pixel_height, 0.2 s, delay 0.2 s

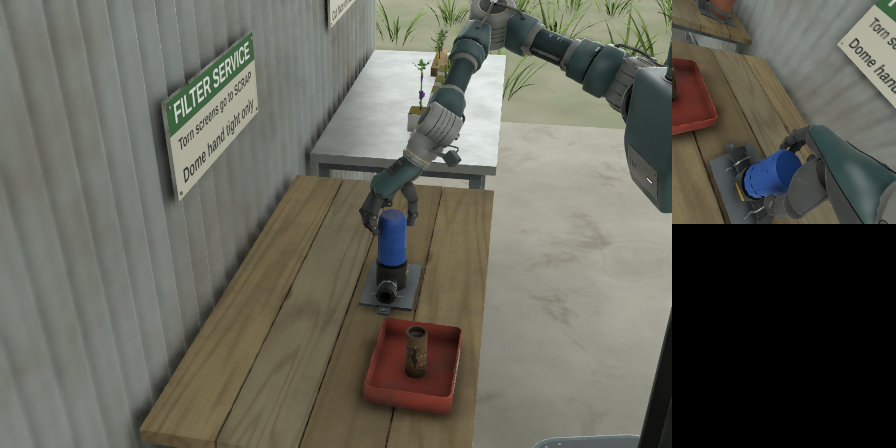R 98 745 1316, 1 100 1, -95 1 -31, 65, tips 15 7 124, 24 87 126, 6 87 126, -9 40 66, -21 39 59. Camera 898, -1 49 87, 100 2 0

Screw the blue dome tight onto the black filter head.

R390223155499471501500t500500500i500500500m500501500r500500500l500500499
